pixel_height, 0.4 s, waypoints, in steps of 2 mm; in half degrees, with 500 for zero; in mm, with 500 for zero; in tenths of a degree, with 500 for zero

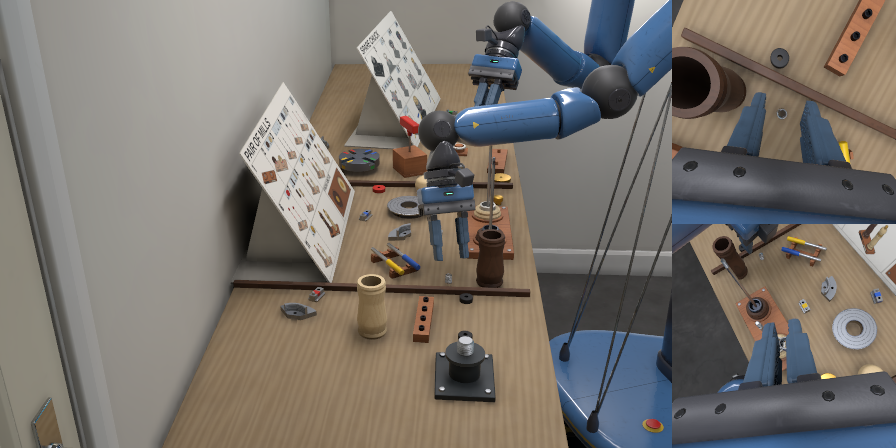R 278 566 1616, -35 70 -62, -87 0 49, 12. L 182 730 1328, 7 89 -45, -99 0 -14, 37. Base. Camera 1614, -2 45 89, 100 4 0

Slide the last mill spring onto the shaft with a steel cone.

R490123521500500500494 B500500500
